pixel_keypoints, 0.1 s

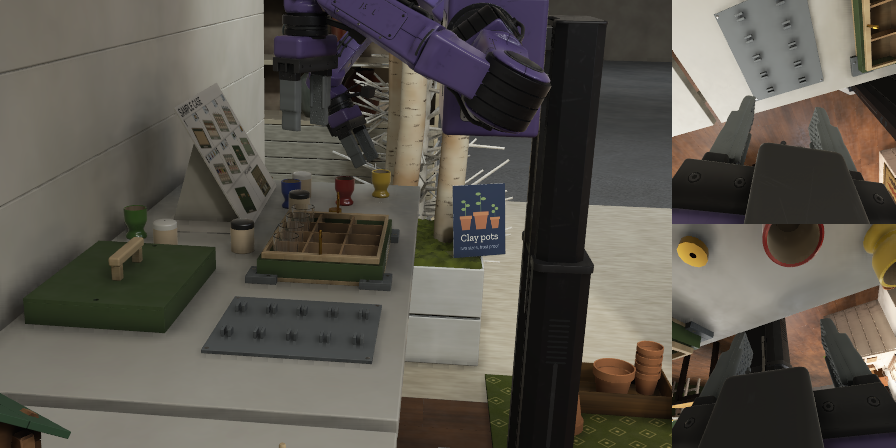R 68 -153 2027, 44 89 5, 39 -24 89, 72. L -45 -156 1300, -2 96 28, 58 -22 78, 57. Base. Camera 533, 2 -96 -28

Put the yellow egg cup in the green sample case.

R516333528535406532543395533 L469220500 B500500500
